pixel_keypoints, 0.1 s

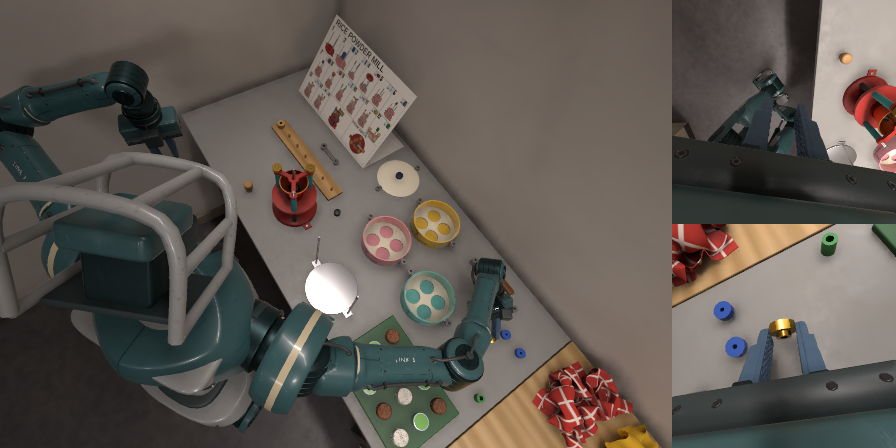R 426 311 974, 15 92 36, -95 23 -21, 26. L -398 -166 826, -9 42 90, 95 -24 21, 25. Base. Camera 1020, 9 -43 -90

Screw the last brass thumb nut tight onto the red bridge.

R649613515651665512645668517 L311341500341391500321396500 B500500500
